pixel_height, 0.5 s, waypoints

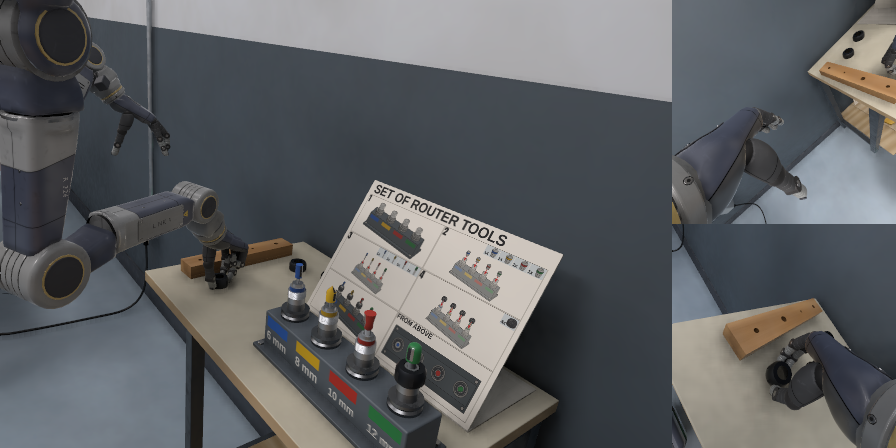R -199 513 1002, 0 100 0, 38 0 93, 34, tips 15 21 124, 24 71 125, 6 70 125, -10 40 58, -21 39 53. L -456 310 1253, 0 100 0, -89 0 -45, 96, tips 15 12 123, 21 -106 124, 4 -106 125, -13 -107 122, -28 -104 102. Base. Camera 529, 4 34 94, 99 -11 0

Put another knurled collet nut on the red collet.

R226260071500494501485t501517496i499491498m500492497r499501499l500502498 L140150219 B500500500
